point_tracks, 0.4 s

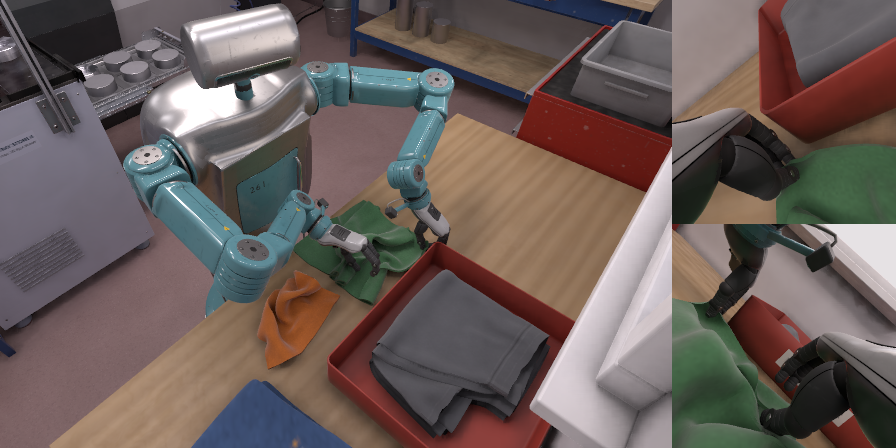R 71 106 1022, 39 77 51, 78 2 -62, 35, tips 15 22 124, 21 72 125, 4 72 126. L 232 58 1090, -11 65 75, -92 -35 17, 0, tips 17 -43 122, 21 -58 125, 4 -56 124. Base. Camera 867, 0 -68 -74
0: (345.8, 229.3, 0.960)
1: (355.0, 265.5, 1.039)
2: (373.6, 267.5, 1.005)
3: (0.015, 0.022, 0.124)
4: (0.021, 0.072, 0.125)
5: (0.004, 0.072, 0.126)
10: (437.6, 214.7, 1.000)
11: (420.5, 244.0, 1.091)
12: (427.8, 246.8, 1.088)
13: (0.017, -0.043, 0.122)
14: (0.021, -0.058, 0.125)
15: (0.004, -0.056, 0.124)
base: (0.000, 0.000, 0.000)

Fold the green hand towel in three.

0: (349.6, 230.5, 0.950)
1: (354.5, 265.8, 1.035)
2: (376.5, 269.4, 0.998)
3: (0.015, 0.017, 0.124)
4: (0.021, 0.077, 0.125)
5: (0.004, 0.077, 0.126)
10: (436.9, 204.5, 0.985)
11: (420.3, 235.0, 1.078)
12: (427.7, 237.9, 1.073)
13: (0.019, -0.064, 0.112)
14: (0.020, -0.039, 0.117)
15: (0.004, -0.049, 0.121)
